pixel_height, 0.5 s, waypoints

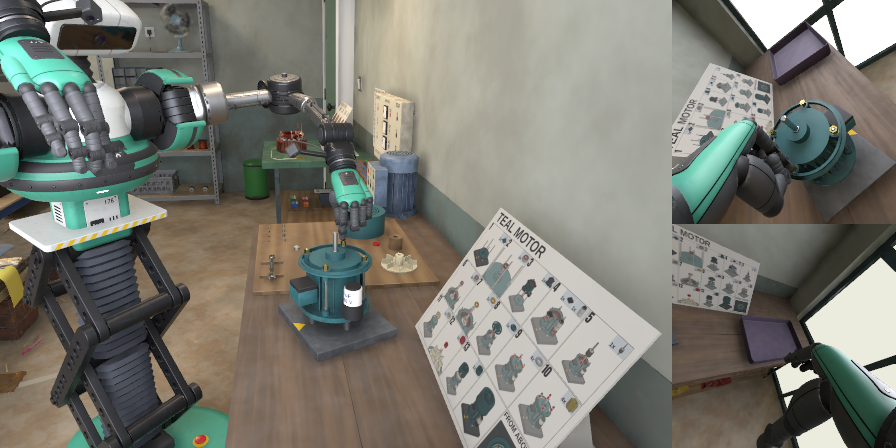R -313 115 550, 0 100 0, 80 0 -60, 96, tips 15 -12 123, 21 106 124, 4 106 125, -13 107 122, -28 104 102. L 17 357 890, -1 100 0, -32 0 95, 0, tips 21 -44 80, 18 -46 124, 6 -44 74, -10 -40 66, -22 -38 59. Base. Camera 539, 0 35 94, 100 0 0

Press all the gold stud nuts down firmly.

R079153424r500500500 L337235180500500500500t500500500i500497501m500500501r500500500l500500500 B500500500
